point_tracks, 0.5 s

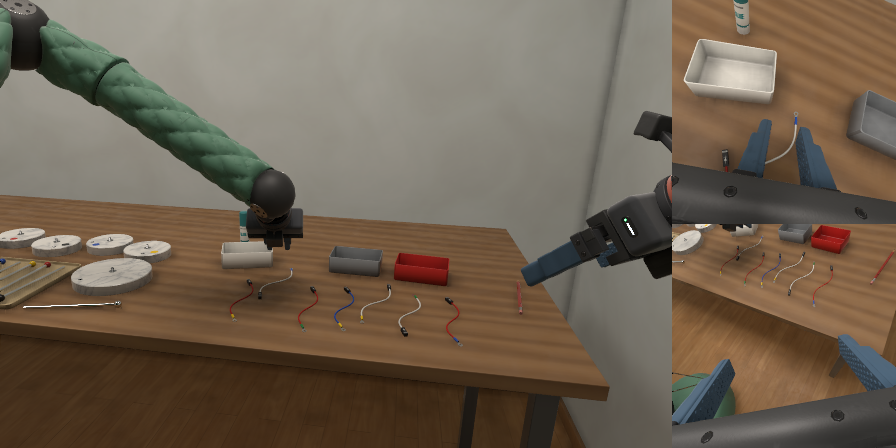R 255 43 508, -37 44 82, 88 -12 46, 110. L -126 44 1040, -4 47 88, 100 0 5, 28. Camera 432, 3 -96 -29
0: (680.7, 211.1, 0.410)
1: (530.9, 273.0, 0.478)
2: (609.4, 253.8, 0.538)
10: (273.6, 216.6, 0.934)
11: (288.4, 242.8, 1.041)
12: (266.7, 242.9, 1.038)

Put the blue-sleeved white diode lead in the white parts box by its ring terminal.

0: (680.7, 211.2, 0.409)
1: (530.9, 273.0, 0.477)
2: (609.3, 253.7, 0.538)
10: (292.9, 224.1, 0.942)
11: (301.9, 248.9, 1.050)
12: (280.4, 249.2, 1.044)
